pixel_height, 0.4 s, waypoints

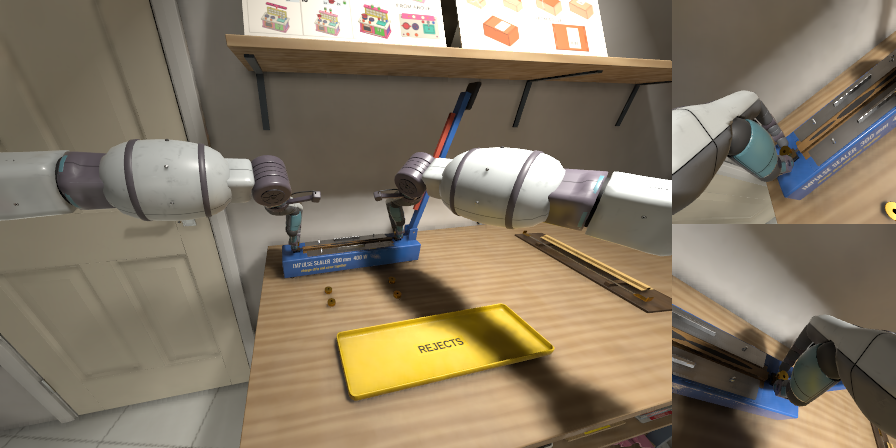R 207 350 668, 16 99 4, -4 -4 100, 5, tips 22 39 153, 24 75 155, 9 55 79. L -125 348 593, 1 100 1, 4 1 -100, 5, tips 20 -40 153, 24 -76 154, 9 -55 80. Base. Head 14 26. Camera 453, 0 44 90, 100 0 0

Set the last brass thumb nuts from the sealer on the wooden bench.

R397226114500500500495t501516495i503483494m500501499 L294238114500500500495t504484495i502514495m500499499 B500500500
